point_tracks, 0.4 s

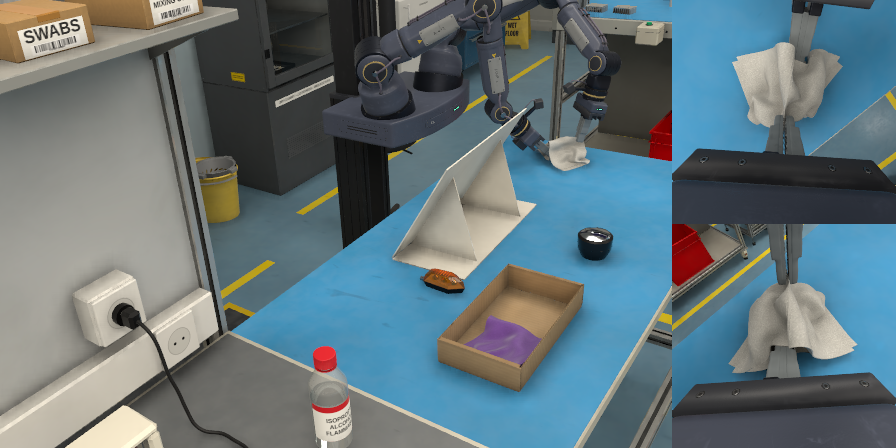R 641 -215 2121, 77 52 37, 11 46 -88, 0. L 724 -257 2096, -16 88 45, -12 -47 88, 2. Base. Camera 880, -8 -88 -47
0: (521.4, 128.8, 2.077)
1: (546.9, 150.3, 2.130)
2: (549.4, 152.8, 2.113)
10: (591.7, 97.7, 2.043)
11: (577.1, 135.1, 2.106)
12: (580.3, 137.8, 2.087)
base: (0.000, 0.000, 0.000)

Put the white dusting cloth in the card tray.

0: (522.1, 129.5, 2.078)
1: (547.7, 150.9, 2.132)
2: (550.2, 153.4, 2.114)
10: (591.6, 97.7, 2.043)
11: (577.3, 135.2, 2.105)
12: (580.1, 137.6, 2.088)
